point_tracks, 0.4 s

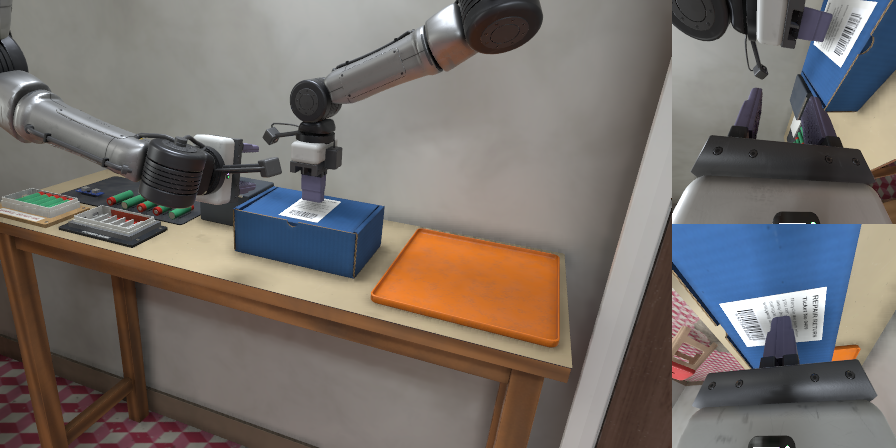R -43 -56 938, -5 93 37, 37 -33 87, 0. L -149 -92 810, 36 -15 92, -12 97 21, 50. Base. Camera 1228, 5 -93 -37
0: (314.6, 129.1, 0.893)
1: (310.0, 194.7, 0.929)
2: (314.3, 191.7, 0.946)
10: (196.9, 169.9, 0.699)
11: (240.6, 187.2, 0.817)
12: (244.2, 143.8, 0.803)
base: (0.000, 0.000, 0.000)

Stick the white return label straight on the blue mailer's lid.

0: (312.2, 139.1, 0.891)
1: (307.7, 204.6, 0.926)
2: (312.1, 201.4, 0.944)
10: (191.7, 165.4, 0.697)
11: (236.3, 183.0, 0.815)
12: (239.7, 139.3, 0.800)
